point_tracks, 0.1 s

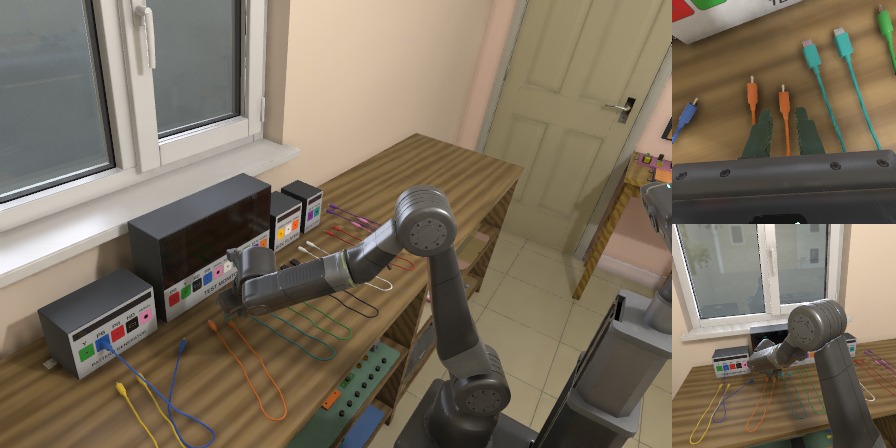R -248 220 1136, -38 58 73, 75 -27 61, 24. Base. Camera 851, 11 -85 -52
0: (244.9, 290.4, 1.049)
1: (225.1, 317.2, 1.123)
2: (241.1, 310.0, 1.150)
base: (0.000, 0.000, 0.000)

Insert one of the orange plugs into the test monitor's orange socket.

0: (241.8, 296.4, 1.072)
1: (222.6, 322.4, 1.145)
2: (238.4, 315.3, 1.172)
